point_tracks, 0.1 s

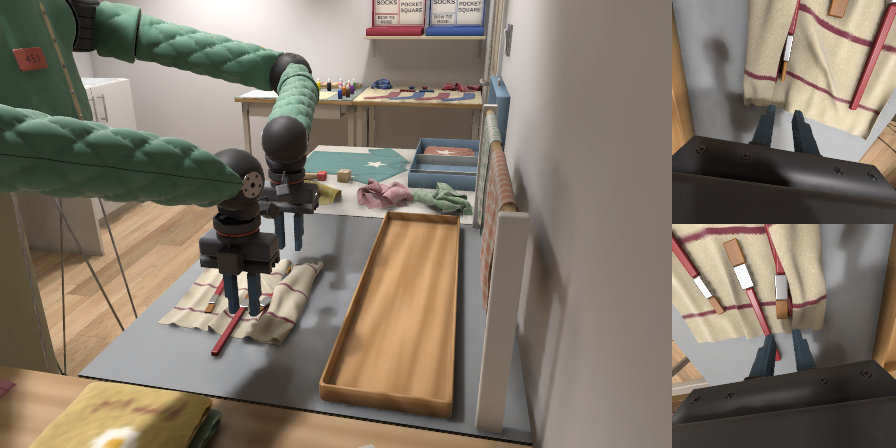R -144 129 848, 1 93 38, 97 8 -22, 24. L -92 38 1071, 1 93 37, -97 -8 21, 24. Base. Camera 494, -1 -93 -38
0: (237.4, 235.0, 0.803)
1: (230.4, 303.3, 0.853)
2: (256.5, 306.4, 0.844)
10: (286.3, 184.4, 1.027)
11: (278.3, 241.1, 1.076)
12: (299.7, 243.0, 1.066)
base: (0.000, 0.000, 0.000)

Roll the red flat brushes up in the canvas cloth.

0: (247.8, 238.7, 0.799)
1: (240.2, 307.2, 0.849)
2: (266.6, 310.2, 0.840)
10: (295.6, 186.7, 1.023)
11: (287.0, 243.5, 1.072)
12: (308.6, 245.3, 1.063)
